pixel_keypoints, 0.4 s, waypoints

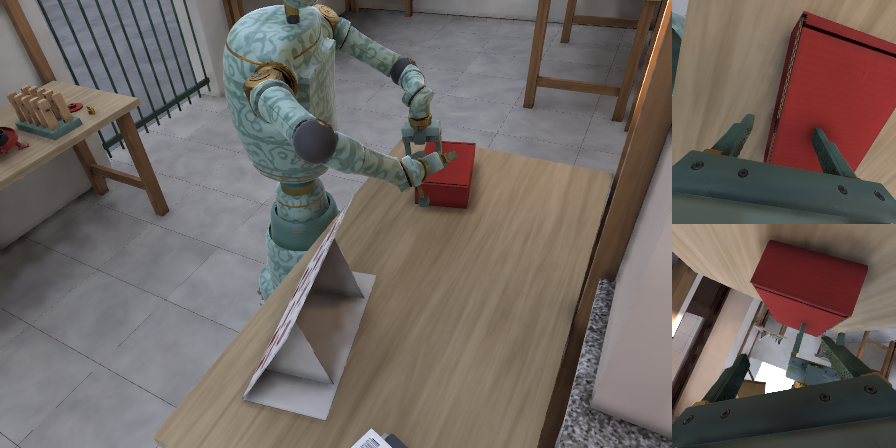R 281 -169 1422, 53 -22 82, -74 34 58, 100. L 276 -203 1581, 20 77 61, 94 3 -34, 80. Base. Camera 978, -10 -76 -64

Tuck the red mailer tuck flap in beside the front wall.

R582418500 L583353502603403502571404502 B500500500
